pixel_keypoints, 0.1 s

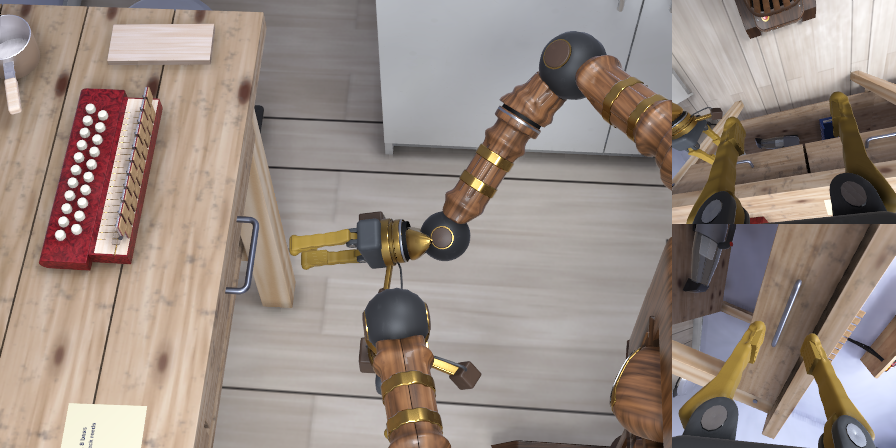R -45 41 1662, -97 11 23, -26 -37 -89, 45. L 80 204 1393, 7 47 88, -10 88 -47, 100. Camera 1537, -7 -47 -88

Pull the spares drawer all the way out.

R538543505464557501455528502 L561689500
